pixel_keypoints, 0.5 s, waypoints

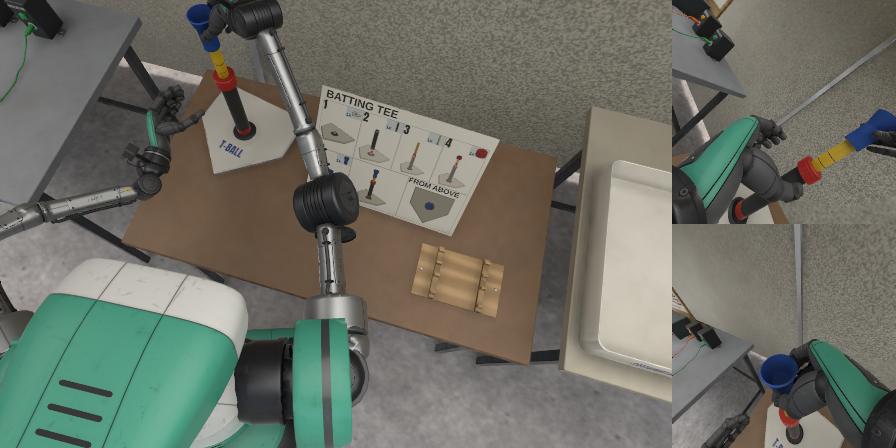R -267 -401 843, -67 22 70, 3 -94 33, 28, tips 14 26 124, 20 69 125, 4 70 125, -12 63 122, -28 65 109. L -346 -284 957, 73 -64 23, 68 69 -23, 70, tips 15 -4 124, 21 -89 126, 4 -89 125, -13 -90 121, -27 -91 108. Base. Camera 1057, 0 -33 -94

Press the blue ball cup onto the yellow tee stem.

R401163515371225516374205510t504537485i500476491m501484494r500500500 L309363500364337499340299501t500499500i500500500m500500500r500500500 B500500500
